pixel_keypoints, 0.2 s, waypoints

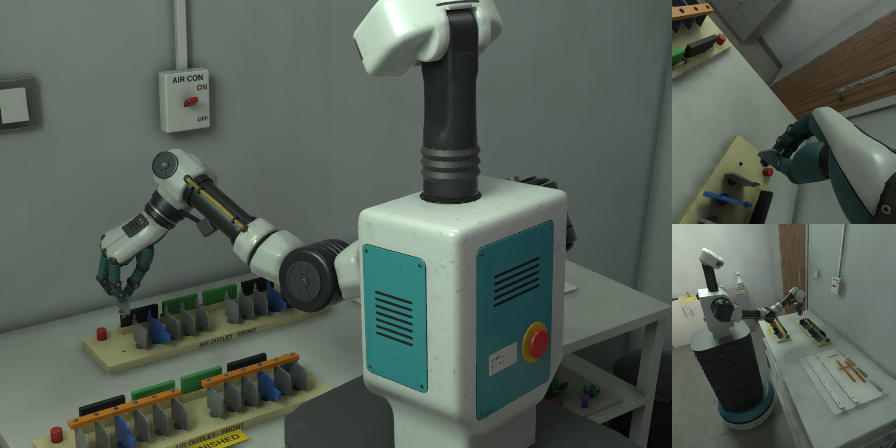R -353 112 1644, -21 84 51, -81 14 -58, 0, tips 15 40 124, 24 53 125, 6 54 125, -10 42 56, -22 42 51. Base. Camera 822, 2 -94 -35

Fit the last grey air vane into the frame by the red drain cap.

R295511500293598500282602500t502514495i499494498m499494497r500500500l501500500 B500500500
